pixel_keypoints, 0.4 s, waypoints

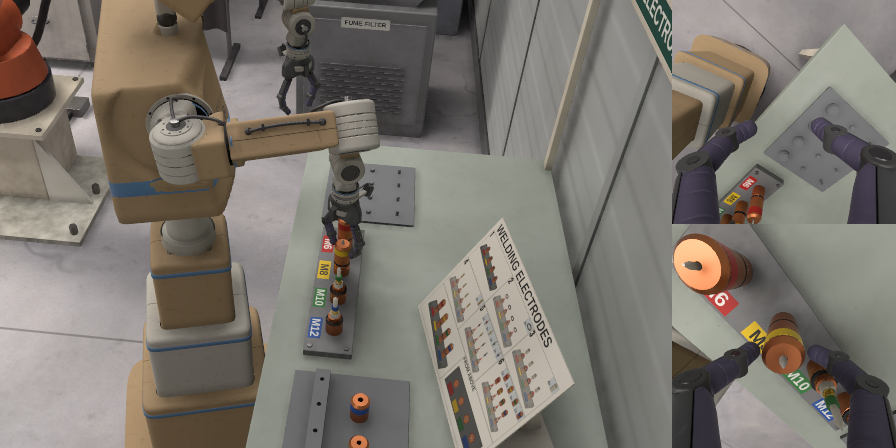R 16 51 1674, -3 75 66, 69 49 -53, 43, tips 0 -30 146, 0 30 147. L -98 -308 1893, -3 75 66, 79 -38 48, 49, tips 0 33 146, 0 -33 147. Base. Camera 1245, 4 -75 -66

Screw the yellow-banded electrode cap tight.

R508471500495529491516532509t500506499i500492499 L462261500473315501450328499t500500500i500500500 B500500500
